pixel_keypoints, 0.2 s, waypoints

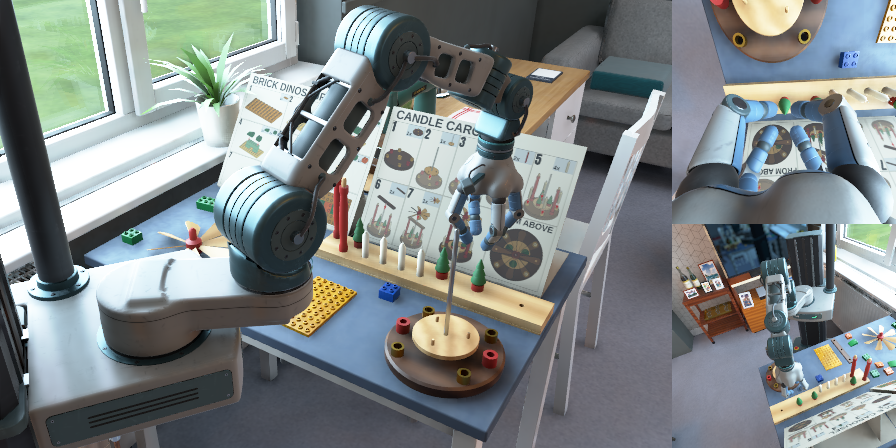R 262 19 1181, -2 87 49, -17 -49 85, 32, tips 0 -25 157, 26 0 157, 0 25 157, -25 0 157. Base. Camera 757, 0 -87 -50

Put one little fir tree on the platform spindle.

R653441527651539526641517525t500500500i500500500m500501500r500500500 B500500500
